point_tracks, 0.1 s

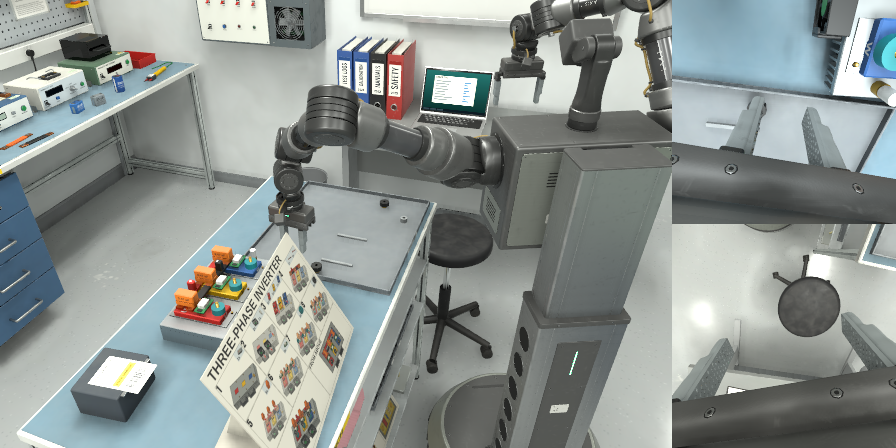R 535 -369 1582, 3 83 55, -100 5 -3, 110. L -109 56 1394, 3 84 54, -89 -22 39, 40. Base. Camera 928, -3 -83 -55
0: (521.7, 58.1, 1.515)
1: (536.7, 97.6, 1.583)
2: (493.4, 99.7, 1.580)
10: (289.9, 205.2, 1.329)
11: (283.6, 241.9, 1.406)
12: (303.4, 247.3, 1.383)
base: (0.000, 0.000, 0.000)

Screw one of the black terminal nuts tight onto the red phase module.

0: (521.6, 58.1, 1.516)
1: (536.6, 97.6, 1.584)
2: (493.3, 99.7, 1.580)
10: (305.1, 212.7, 1.366)
11: (297.8, 249.0, 1.439)
12: (319.0, 251.8, 1.425)
